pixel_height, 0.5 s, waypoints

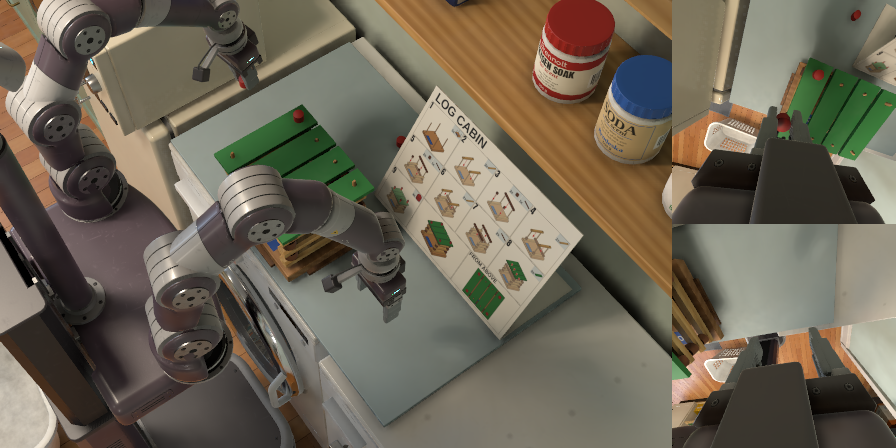R 33 1480 720, -1 100 0, 57 0 -82, 68. L -214 1378 1151, 12 99 13, 71 1 -71, 21. Base. Camera 1694, -2 86 51, 100 3 0

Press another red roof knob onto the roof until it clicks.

R377298214500500500500 L229133250500462499479 B500500500
